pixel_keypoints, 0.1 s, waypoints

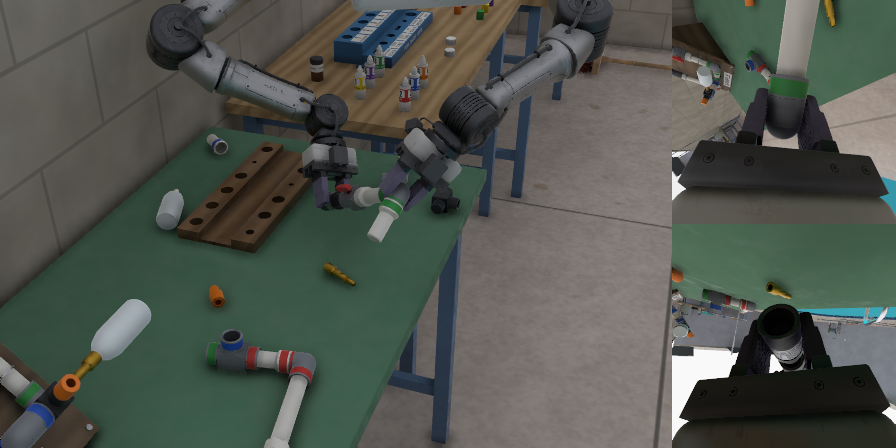R -6 -46 1609, 8 95 -29, 89 7 46, 34. L 102 -50 1398, -65 73 22, 74 55 37, 34. Base. Camera 1730, -3 -84 -53

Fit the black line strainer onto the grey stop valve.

R493376495493461500502463490 L610373500564458496556448505 B500500500
